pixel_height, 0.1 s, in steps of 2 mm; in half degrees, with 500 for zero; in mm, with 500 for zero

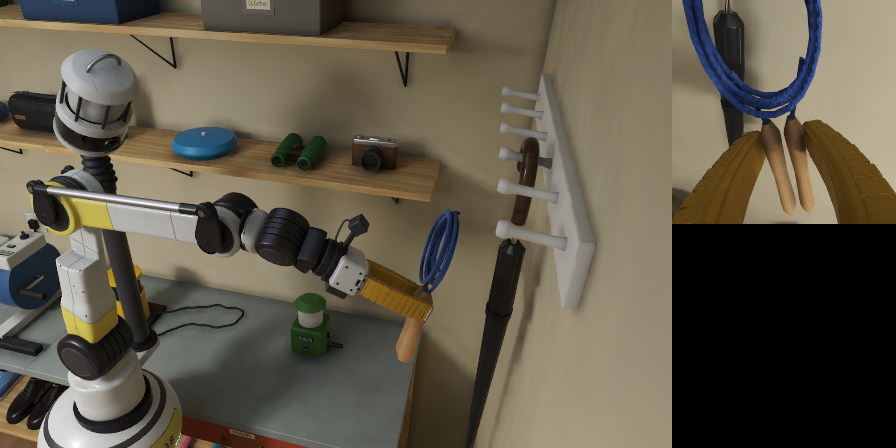R 147 551 681, 89 45 -8, 3 -23 -97, 40. Camera 1245, 0 50 86, 100 0 0

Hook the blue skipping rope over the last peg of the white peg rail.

R429301366508512491492
